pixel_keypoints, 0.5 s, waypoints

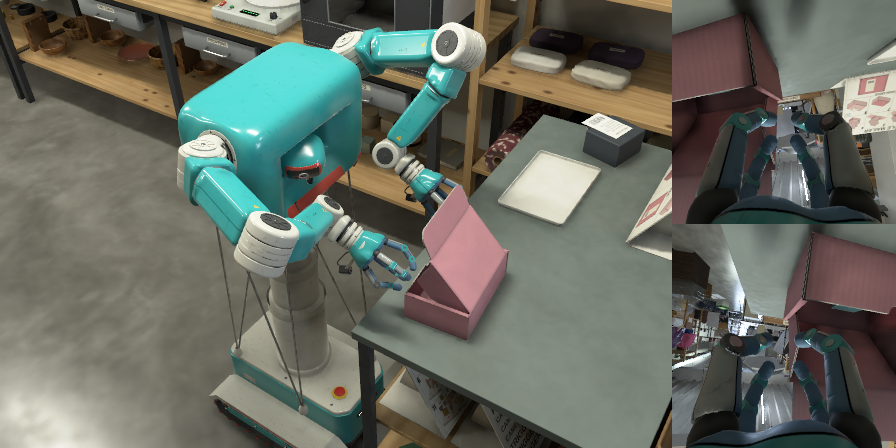R 144 110 1508, 80 59 -2, 59 -80 9, 36, tips 0 -25 123, 25 0 123, 0 25 123, -25 0 123. L 286 -29 1677, 74 66 -10, 27 -17 95, 27, tips 0 20 123, 20 0 123, 0 -20 123, -19 0 123. Base. Camera 1206, -6 -76 -65

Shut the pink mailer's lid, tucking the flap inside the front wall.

R531498427561569460573536472t500500500i500500500m500500500r500500501 L619399477643460496638471504i500500500m500500500r500500500 B500500500
